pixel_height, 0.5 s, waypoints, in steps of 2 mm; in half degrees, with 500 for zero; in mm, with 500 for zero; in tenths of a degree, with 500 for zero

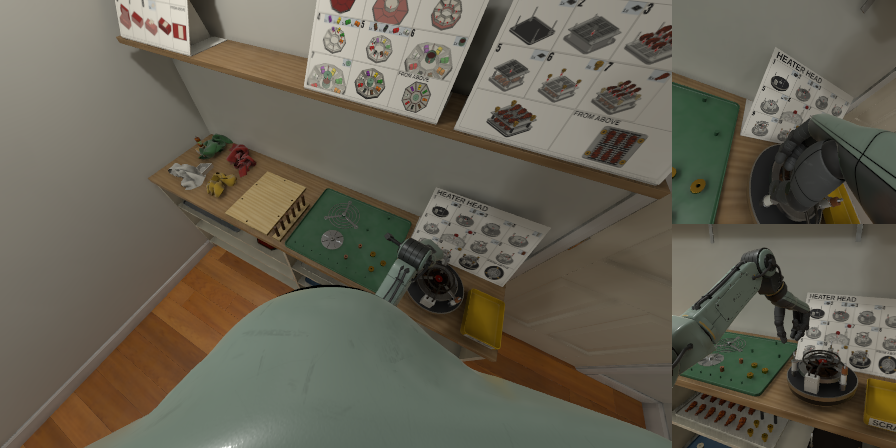R 297 766 351, -1 100 1, 84 0 55, 26, tips 20 33 148, 31 78 149, 9 79 150, -13 48 80. Base. Camera 1807, 0 83 56, 100 0 0

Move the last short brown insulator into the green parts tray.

R464294515500514499501t500500500i500500500m500501500r500500500 B500500500
